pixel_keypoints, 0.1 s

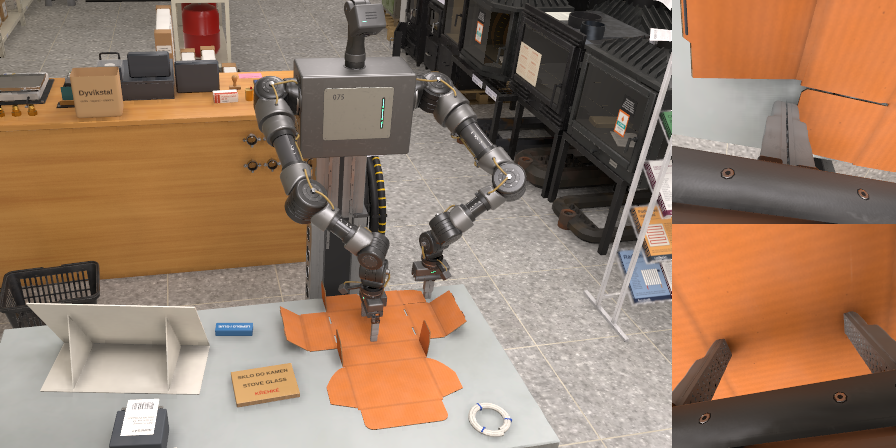R 101 307 2051, -4 85 52, -19 -52 83, 108. L 298 229 2198, -4 85 52, -98 7 -18, 0. Base. Camera 2162, 4 -85 -52

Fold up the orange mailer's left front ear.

R533606504536673504526633504 L594556498585601498593601499 B500500500
